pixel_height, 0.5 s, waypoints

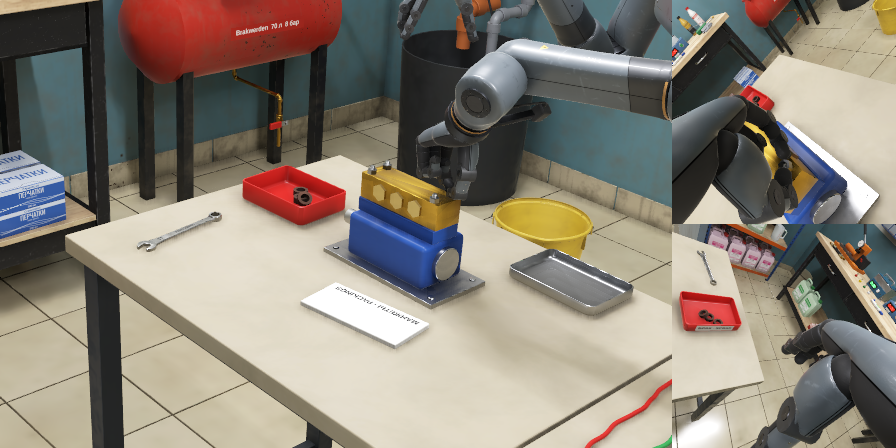R 209 524 1916, 0 100 0, -100 0 3, 96, tips 17 -13 122, 29 106 123, 6 107 125, -18 107 121. L 197 645 1486, 1 100 -1, 42 -1 -91, 2, tips 17 -32 107, 25 -57 109, 6 -44 66, -13 -41 59. Base. Camera 787, 2 43 90, 100 -5 0

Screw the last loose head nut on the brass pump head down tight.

R437032263500500500500 L445194141501532500505t499504500i500496500m500500502r500500501 B500500500
